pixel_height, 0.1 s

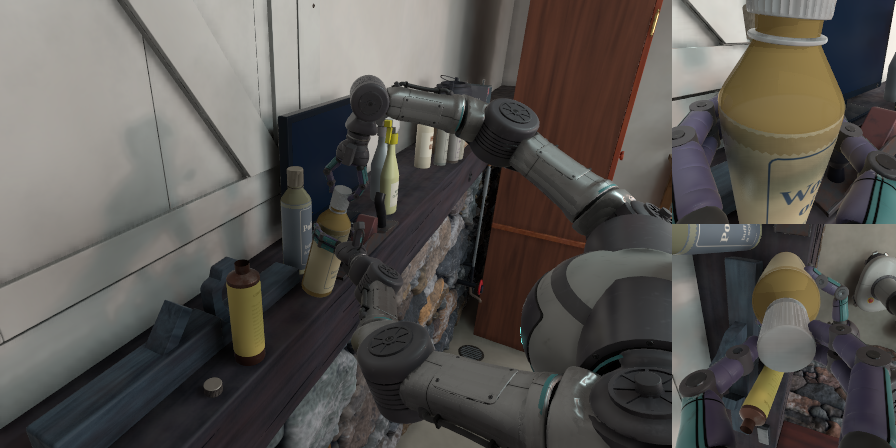R 13 282 750, -23 97 11, 93 26 -27, 25, tips 0 -18 95, 8 19 96, -8 18 96. L -1 363 759, -42 -16 89, 88 15 44, 55, tips 0 31 96, 8 -35 97, -8 -35 97. Camera 509, 0 42 91, 100 -1 0

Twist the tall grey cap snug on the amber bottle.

R341192223500502500485t500528484i500476490m500477491 L333229146500500500485t500468489i500527496m500527496
